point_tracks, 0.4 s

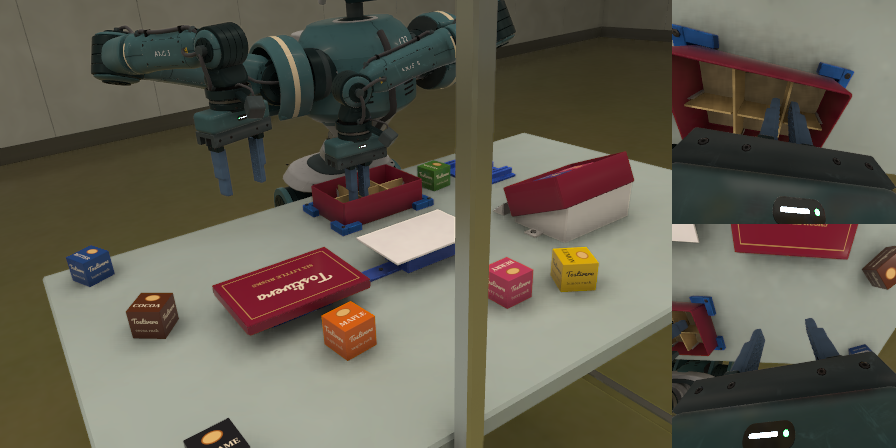R -149 -69 927, 8 90 42, -67 36 -64, 58. L 45 -54 1133, 8 90 42, -85 28 -44, 13. Base. Camera 469, -8 -90 -42
0: (230.1, 105.7, 0.876)
1: (260.4, 172.4, 0.952)
2: (222.5, 187.7, 0.902)
10: (353.9, 135.8, 1.082)
11: (350.7, 197.4, 1.125)
12: (364.9, 193.0, 1.140)
base: (0.000, 0.000, 0.000)

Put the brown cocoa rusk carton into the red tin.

0: (185.5, 142.5, 0.821)
1: (216.4, 209.2, 0.903)
2: (182.9, 230.1, 0.841)
10: (371.1, 107.9, 1.078)
11: (358.4, 173.3, 1.112)
12: (389.6, 164.6, 1.144)
